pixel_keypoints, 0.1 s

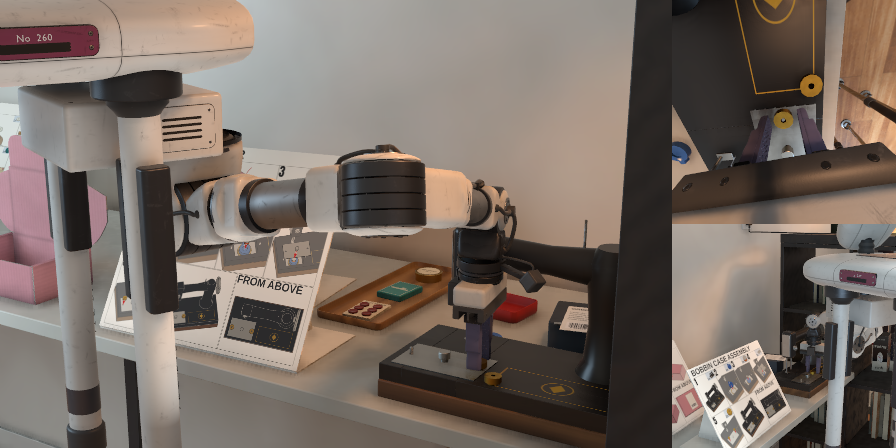R 210 194 1517, 1 97 26, -43 24 -87, 35. Base. Camera 1505, 0 -97 -26

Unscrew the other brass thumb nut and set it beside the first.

R643584501646691501635710501 B500500500
